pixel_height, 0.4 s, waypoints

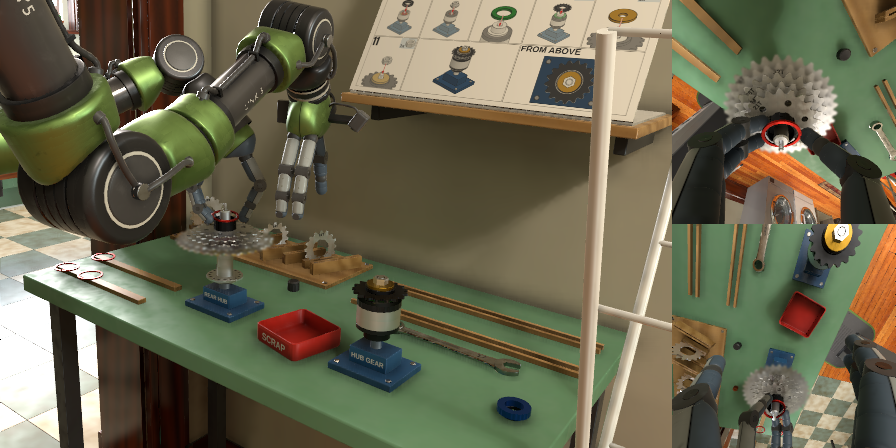R -30 235 936, 0 100 0, -27 0 -96, 126, tips 0 -75 146, 12 74 147, -12 74 147. L -155 286 1005, 5 98 -19, 100 -4 8, 35, tips 0 26 145, 12 -25 146, -12 -27 147. Base. Camera 435, 1 28 96, 100 -5 0

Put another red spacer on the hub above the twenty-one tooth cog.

R306195200i500500500m500500500 L226215145500500500485t500497500i500500499m500504500 B500500500
